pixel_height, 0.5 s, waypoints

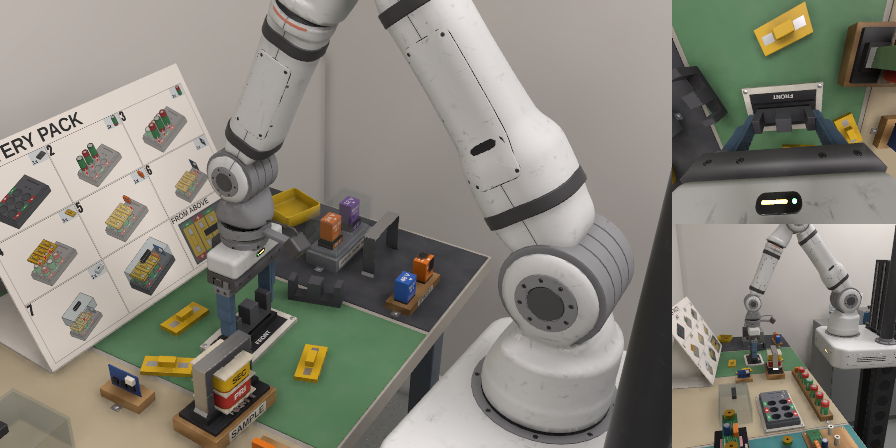R -109 776 999, -1 100 1, -50 1 -86, 79. Base. Camera 820, 1 54 84, 100 -2 0

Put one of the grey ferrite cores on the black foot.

R247316033500500500490 B500500500
